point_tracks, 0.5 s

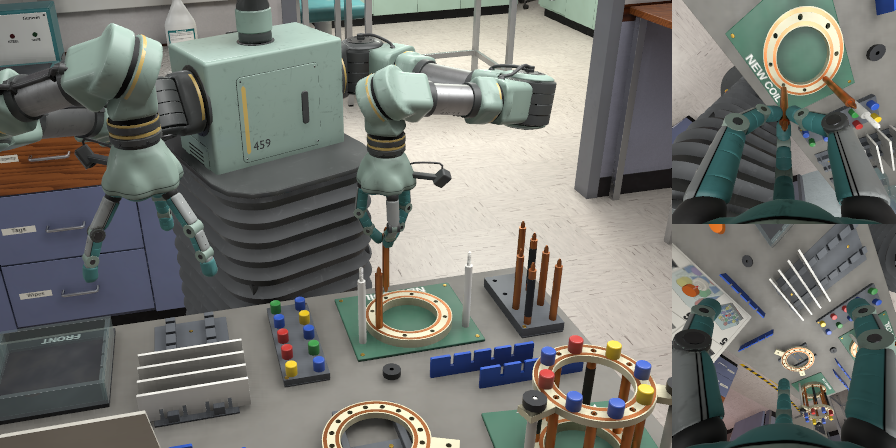R -226 35 934, 3 88 47, 85 -27 46, 142, tips 0 -82 147, 71 41 147, -71 41 147. L 82 20 1218, 3 89 46, 19 45 -87, 6, tips 0 11 146, 9 -5 146, -10 -6 146. Base. Camera 730, -3 -88 -47
0: (139.7, 162.7, 0.878)
1: (90.4, 270.4, 0.897)
2: (214.2, 232.7, 0.971)
3: (0.000, -0.082, 0.147)
4: (0.071, 0.041, 0.147)
5: (-0.071, 0.041, 0.147)
10: (385.2, 167.7, 1.162)
11: (387.2, 238.9, 1.206)
12: (383.2, 231.4, 1.229)
13: (0.000, 0.011, 0.146)
14: (0.009, -0.005, 0.146)
15: (-0.010, -0.006, 0.146)
base: (0.000, 0.000, 0.000)

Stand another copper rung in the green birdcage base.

0: (139.7, 162.8, 0.878)
1: (90.3, 270.4, 0.897)
2: (214.1, 232.7, 0.971)
10: (384.5, 173.9, 1.168)
11: (386.5, 243.7, 1.214)
12: (383.5, 238.0, 1.232)
13: (0.000, 0.001, 0.140)
14: (-0.006, 0.003, 0.137)
15: (0.005, 0.003, 0.136)
